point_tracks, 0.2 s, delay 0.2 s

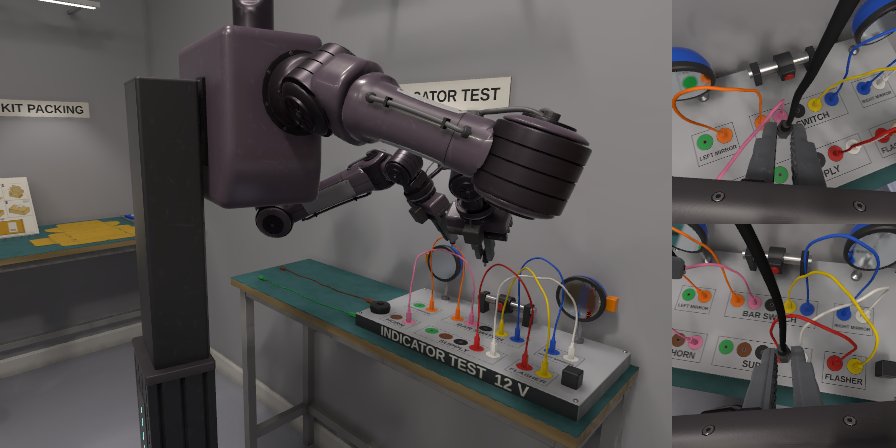R 300 58 946, 33 67 66, 83 13 -54, 12. L 266 27 1098, 57 74 36, 33 20 -92, 12. Base. Camera 1316, 1 -98 -21
0: (475.9, 210.9, 0.866)
1: (475.9, 250.7, 0.954)
2: (491.6, 253.2, 0.937)
10: (423.0, 195.6, 1.055)
11: (452.4, 236.1, 1.084)
12: (445.0, 233.0, 1.113)
base: (0.000, 0.000, 0.000)

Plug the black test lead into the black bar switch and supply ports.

0: (475.5, 210.7, 0.867)
1: (478.5, 251.0, 0.952)
2: (488.4, 252.5, 0.941)
10: (422.5, 195.5, 1.056)
11: (450.5, 235.3, 1.090)
12: (445.9, 233.4, 1.108)
base: (0.006, -0.026, -0.020)
